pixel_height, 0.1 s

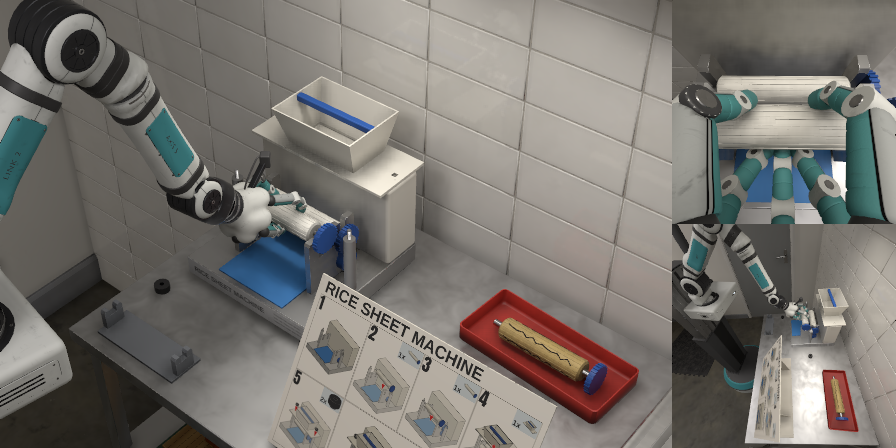R -140 1286 1524, 45 71 54, 7 57 -82, 28, tips 0 -53 146, 49 -18 146, 4 8 151, -4 2 149, -12 -3 149. Base. Camera 1438, -2 65 76, 100 3 0

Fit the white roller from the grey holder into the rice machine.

R274228141497500502517t499523495i475519492m478467471r521472473l533510473 B500500500
